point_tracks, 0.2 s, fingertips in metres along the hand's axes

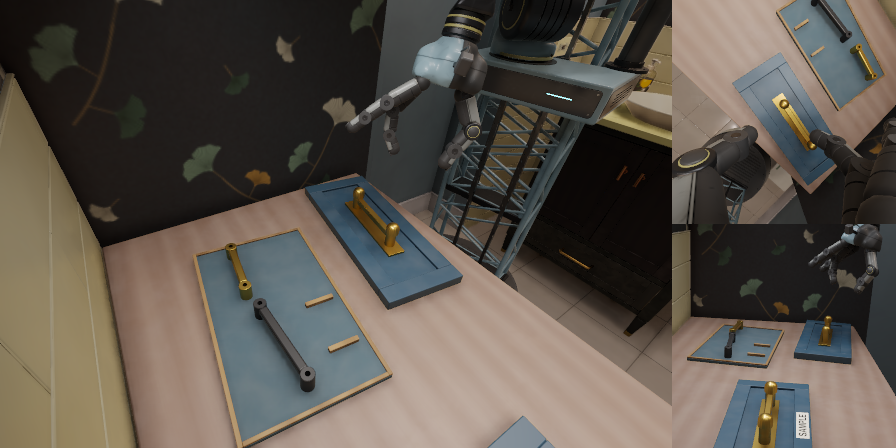R 150 -131 593, -24 89 40, -96 -28 5, 70, tips 0 -48 175, 30 125 157, 0 45 178, -30 124 157. Base. Camera 461, 5 -79 -61
0: (445.1, 77.1, 0.545)
1: (444.4, 155.8, 0.591)
2: (395.2, 142.0, 0.595)
3 thumb: (0.000, -0.048, 0.175)
4 index: (0.030, 0.125, 0.157)
5 middle: (0.000, 0.045, 0.178)
6 ring: (-0.030, 0.124, 0.157)
base: (0.000, 0.000, 0.000)

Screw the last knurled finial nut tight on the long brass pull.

done
